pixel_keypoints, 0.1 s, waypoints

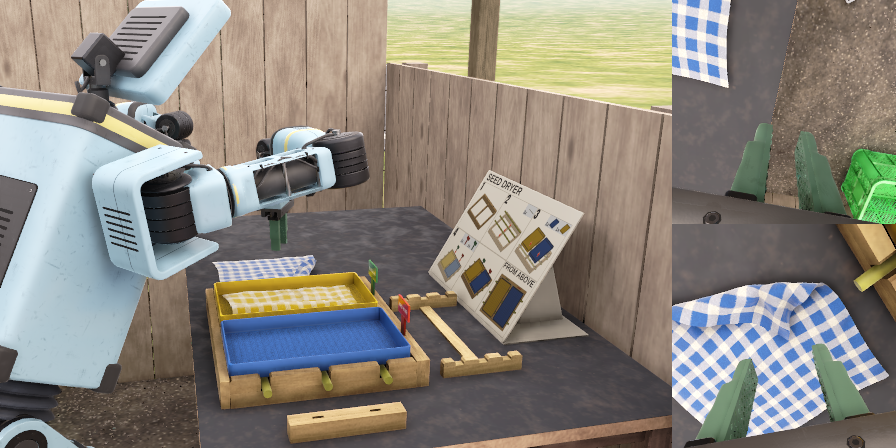R -132 41 1623, 1 96 28, -21 27 -94, 45. L -389 -34 1734, -1 96 27, -98 5 -21, 20. Base. Camera 600, 1 -96 -28

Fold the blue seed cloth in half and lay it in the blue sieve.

R440451500445520500438532500 L384432511378503511393501511 B500500500
